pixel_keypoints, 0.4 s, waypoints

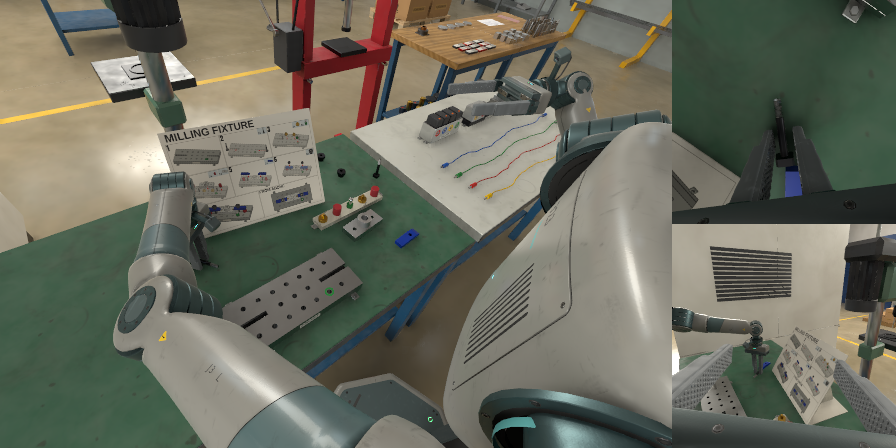R 301 -293 724, -99 9 -6, -11 -65 75, 128. L -366 99 837, -11 66 75, -24 71 -66, 24. Camera 1603, 10 -66 -75

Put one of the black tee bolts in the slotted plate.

R676307500641330500615297500 L351501475358554477367536478
